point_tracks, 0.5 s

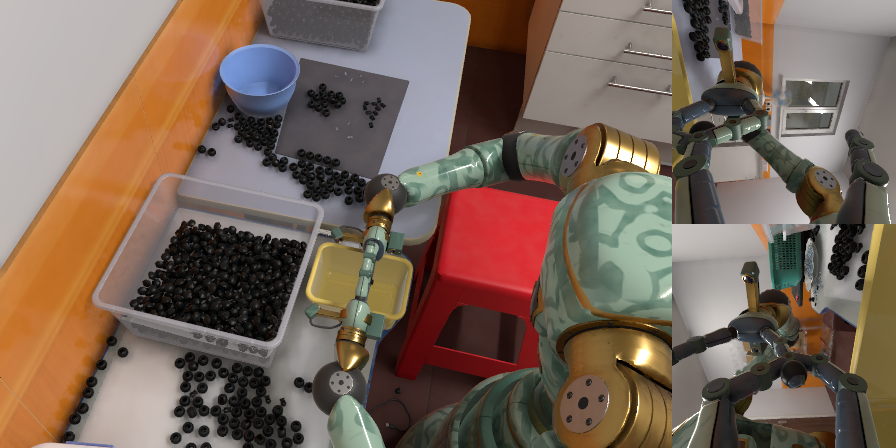R 41 87 905, -21 77 -60, -3 61 79, 0, tips 0 -2 87, 0 9 92. L 44 55 871, 23 -85 47, -1 -48 -87, 83, tips 0 50 96, 0 -53 95. Camera 1604, 3 -61 -79
0: (379.0, 219.7, 0.977)
1: (364.8, 281.6, 0.897)
2: (363.9, 289.2, 0.913)
3: (0.000, -0.002, 0.087)
4: (0.000, 0.009, 0.092)
10: (348.0, 347.8, 0.814)
11: (369.3, 246.4, 0.825)
12: (366.6, 279.4, 0.916)
13: (0.000, 0.050, 0.096)
14: (0.000, -0.053, 0.095)

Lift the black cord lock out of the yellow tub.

0: (379.1, 218.7, 0.978)
1: (365.4, 280.2, 0.897)
2: (364.4, 287.9, 0.912)
3: (0.000, 0.018, 0.057)
4: (0.000, -0.022, 0.044)
10: (347.8, 350.5, 0.811)
11: (368.9, 248.8, 0.825)
12: (366.1, 282.9, 0.914)
13: (0.000, 0.049, 0.096)
14: (0.000, -0.048, 0.097)
